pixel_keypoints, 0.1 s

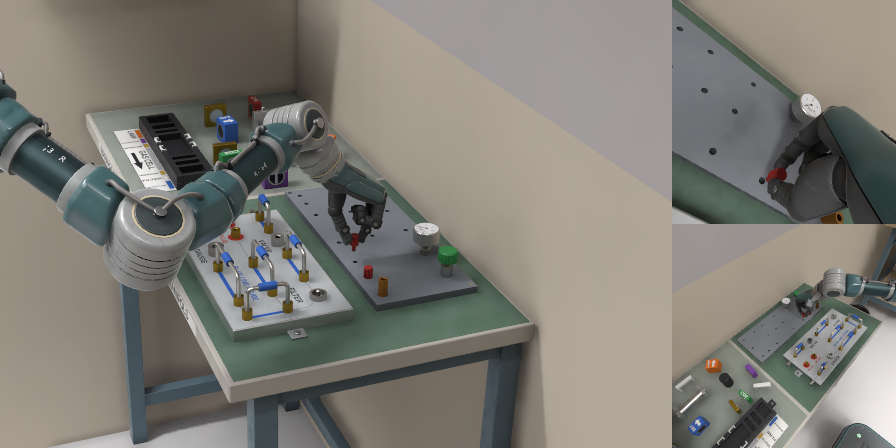R 29 18 1720, -3 90 44, 93 -14 34, 0, tips 15 35 123, 16 57 125, 7 44 69, -10 40 61, -21 40 55. Base. Camera 840, 2 -89 -45

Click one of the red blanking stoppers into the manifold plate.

R504370497495479497507478497t504533483i507467481m500500498r500500498l500500498 B500500500
